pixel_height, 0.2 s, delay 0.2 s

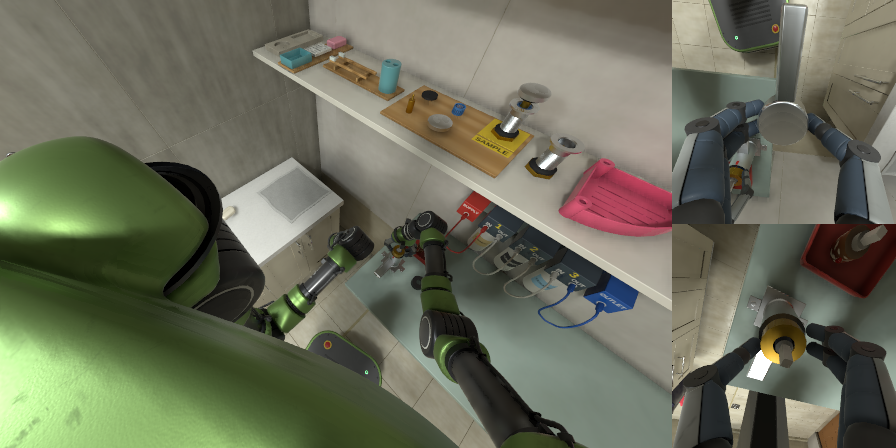R 262 855 403, 8 100 -2, 96 -8 -29, 49, tips 0 -33 145, 12 32 146, -12 32 146. L 18 786 327, 4 100 -4, -68 6 73, 41, tips 0 30 145, 12 -29 146, -12 -27 146. Base. Camera 976, 0 85 53, 100 0 0

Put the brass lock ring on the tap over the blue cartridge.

R398249121499392501501t500500500i500501500m500501500 L340260190500500500485t500474491i500523492m500519495 B500500500
